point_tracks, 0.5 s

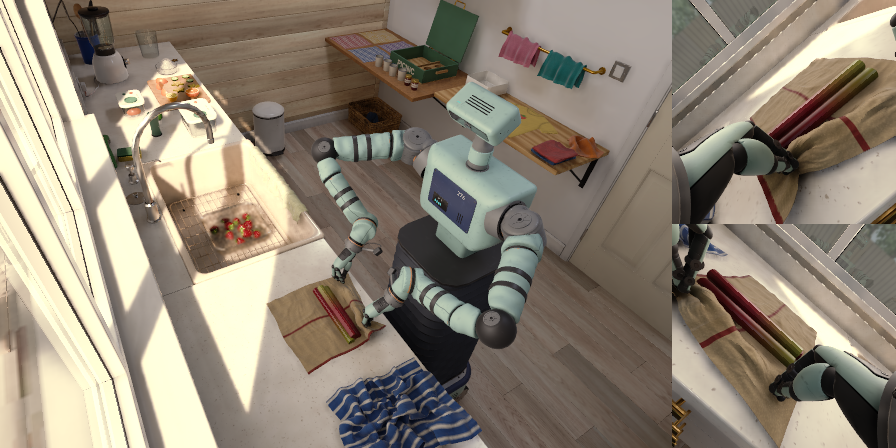R 21 188 1490, 2 82 58, -86 31 -41, 0, tips 12 42 104, 19 40 105, 4 40 105. L 101 297 1361, -13 65 75, 86 -31 41, 0, tips 11 -42 104, 19 -40 105, 4 -43 106. Base. Camera 2063, 6 -74 -67
0: (341.0, 251.0, 1.421)
1: (343.8, 277.8, 1.494)
2: (338.8, 279.9, 1.486)
3: (0.012, 0.042, 0.104)
4: (0.019, 0.040, 0.105)
5: (0.004, 0.040, 0.105)
10: (375.8, 299.4, 1.271)
11: (370.8, 318.4, 1.365)
12: (365.4, 321.0, 1.357)
13: (0.011, -0.042, 0.104)
14: (0.019, -0.040, 0.105)
15: (0.004, -0.043, 0.106)
base: (0.000, 0.000, 0.000)

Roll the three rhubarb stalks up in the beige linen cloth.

0: (340.7, 248.9, 1.413)
1: (343.6, 275.9, 1.487)
2: (338.5, 278.1, 1.478)
3: (0.013, 0.037, 0.105)
4: (0.018, 0.042, 0.106)
5: (0.003, 0.042, 0.105)
10: (383.7, 297.3, 1.280)
11: (378.2, 316.3, 1.375)
12: (372.9, 318.8, 1.366)
13: (0.016, -0.062, 0.095)
14: (0.016, -0.029, 0.100)
15: (0.004, -0.034, 0.101)
